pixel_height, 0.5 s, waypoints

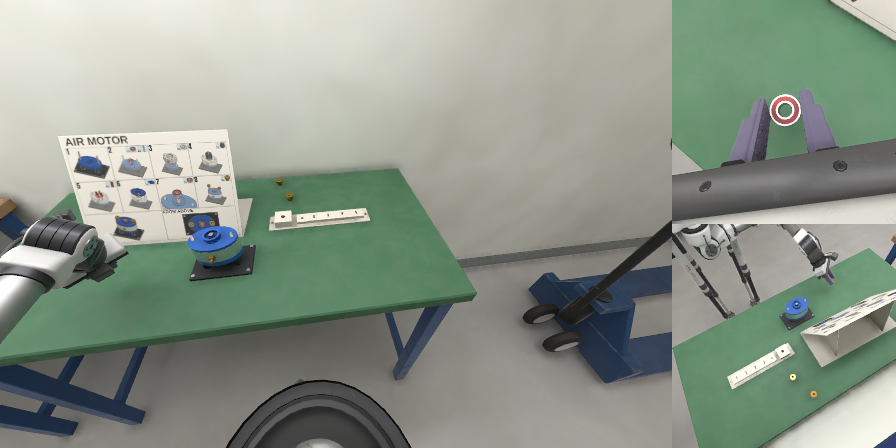R -542 461 336, -49 80 34, 58 1 82, 29. Camera 545, 0 69 73, 100 0 0

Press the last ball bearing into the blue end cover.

R176227157500532500472
